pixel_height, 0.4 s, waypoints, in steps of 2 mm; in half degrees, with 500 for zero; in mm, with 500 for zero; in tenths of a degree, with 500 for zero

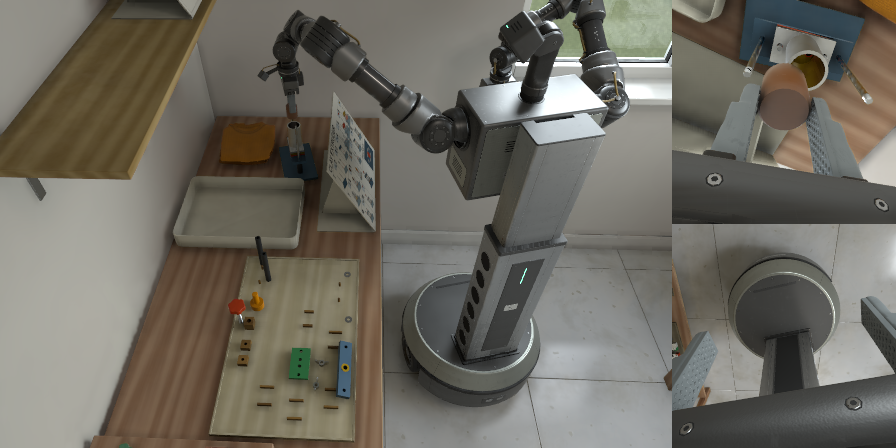R 528 1069 1536, 0 100 0, 98 0 20, 110. L -168 985 1461, 0 100 -1, -20 1 98, 37. Base. Camera 2063, -2 73 68, 100 2 0

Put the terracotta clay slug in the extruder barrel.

R491109497 L291110519501500500498 B500500500
